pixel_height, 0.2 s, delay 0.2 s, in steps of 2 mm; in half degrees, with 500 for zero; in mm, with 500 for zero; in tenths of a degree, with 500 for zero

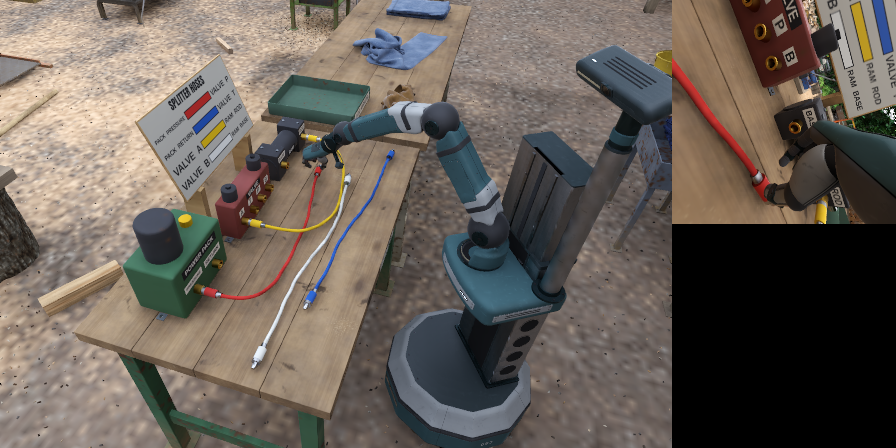R -70 994 1384, 7 91 42, -99 0 16, 17, tips 15 24 124, 15 70 125, 6 43 74. Base. Camera 1872, 0 68 73, 100 0 0

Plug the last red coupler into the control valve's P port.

R315166437501499500499t500503500i500497500m500500500 B500500500
